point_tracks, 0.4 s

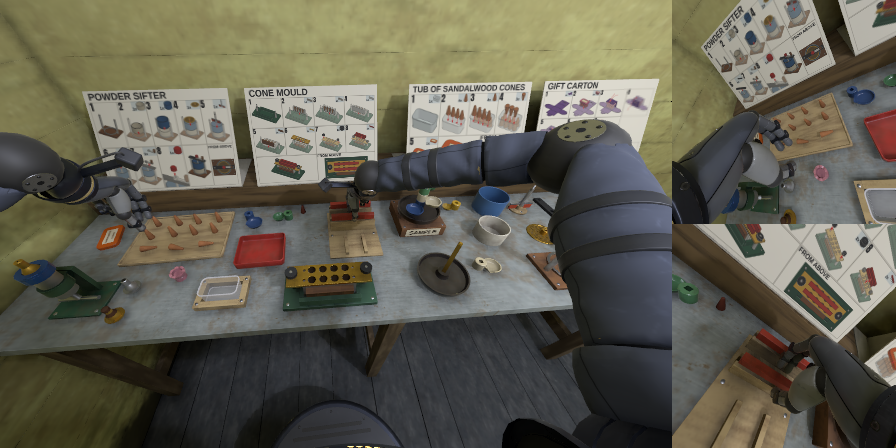R 54 -36 705, 1 71 70, -8 -70 71, 29, tips 15 25 124, 24 69 125, 6 68 125, -10 40 66, -22 39 59. L -422 -8 485, 0 71 71, 42 64 -64, 22, tips 15 -29 124, 24 -65 126, 6 -66 125, -10 -40 66, -21 -39 59. Base. Camera 545, 0 -71 -70
0: (354.4, 179.3, 0.621)
1: (353.4, 217.0, 0.688)
2: (351.3, 206.7, 0.723)
3: (0.015, 0.025, 0.124)
4: (0.024, 0.069, 0.125)
5: (0.006, 0.068, 0.125)
6: (-0.010, 0.040, 0.066)
7: (-0.022, 0.039, 0.059)
10: (98.7, 171.1, 0.400)
11: (138.7, 225.6, 0.472)
12: (141.4, 213.4, 0.499)
13: (0.015, -0.029, 0.124)
14: (0.024, -0.065, 0.126)
15: (0.006, -0.066, 0.125)
16: (-0.010, -0.040, 0.066)
17: (-0.021, -0.039, 0.059)
base: (0.000, 0.000, 0.000)

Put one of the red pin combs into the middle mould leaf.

0: (354.2, 181.5, 0.626)
1: (353.0, 217.4, 0.697)
2: (351.4, 209.5, 0.723)
3: (0.015, 0.030, 0.124)
4: (0.024, 0.062, 0.125)
5: (0.006, 0.060, 0.125)
6: (-0.010, 0.040, 0.065)
10: (98.6, 171.1, 0.400)
11: (138.6, 225.7, 0.471)
12: (141.3, 213.3, 0.499)
14: (0.024, -0.066, 0.126)
17: (-0.021, -0.039, 0.060)
